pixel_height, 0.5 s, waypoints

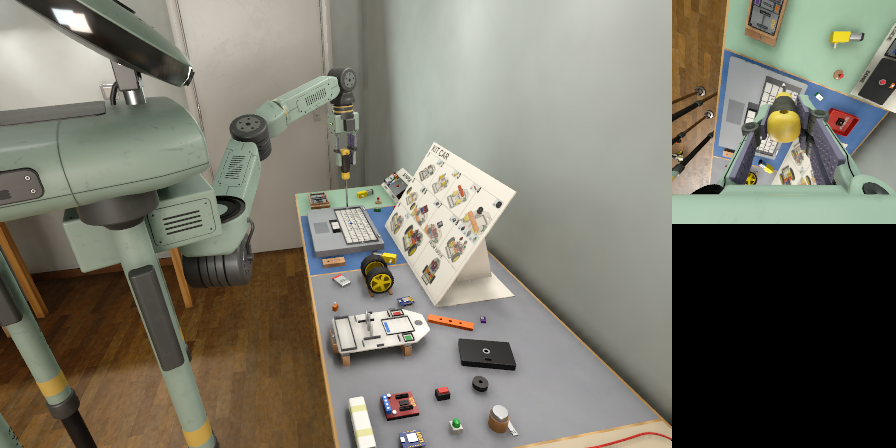R 12 355 1203, 0 100 0, 88 0 47, 31. Base. Camera 555, -2 44 90, 100 5 0

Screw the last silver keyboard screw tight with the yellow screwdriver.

R344160193500401500490 B500500500
